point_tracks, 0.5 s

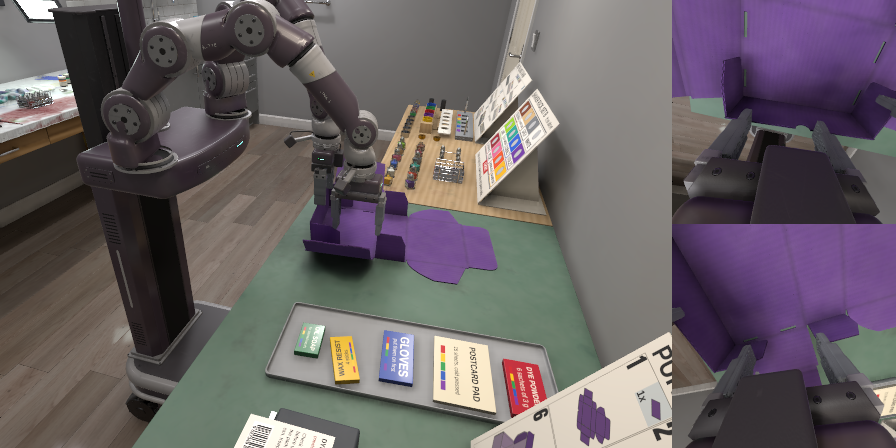R 48 2 969, -2 86 50, 96 15 -23, 88. L -31 -83 1092, -5 86 51, -18 49 -85, 88. Base. Camera 574, 5 -86 -51
0: (358.5, 175.5, 0.908)
1: (333.4, 220.3, 0.981)
2: (379.4, 227.5, 0.957)
10: (324.8, 146.2, 1.030)
11: (318.6, 200.0, 1.046)
12: (327.3, 182.0, 1.137)
base: (0.000, 0.000, 0.000)

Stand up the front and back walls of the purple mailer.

0: (385.0, 168.9, 0.885)
1: (355.4, 215.0, 0.956)
2: (404.4, 222.3, 0.937)
10: (325.5, 149.2, 1.035)
11: (319.3, 202.7, 1.050)
12: (327.6, 184.5, 1.142)
